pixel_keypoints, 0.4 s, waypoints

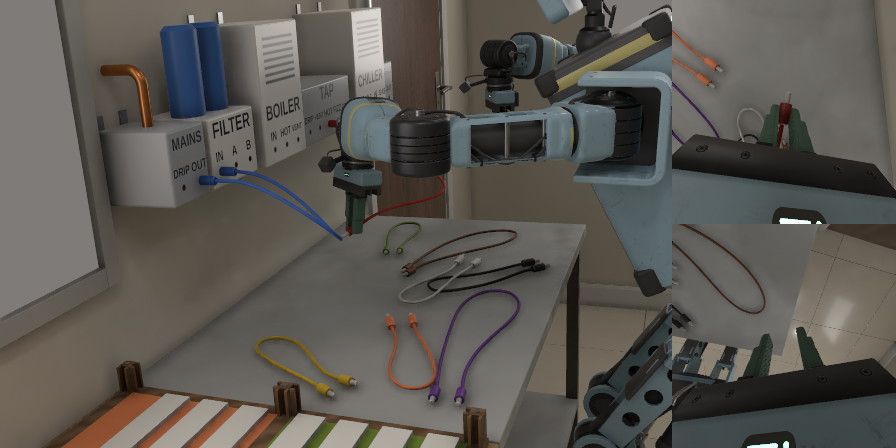R 415 -218 2021, 7 96 27, -5 -27 96, 35. L 37 5 1611, -5 97 23, -49 -23 84, 14. Base. Camera 613, -7 -96 -28

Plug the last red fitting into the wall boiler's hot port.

R661299500 L524346461508433462508436468 B500500500
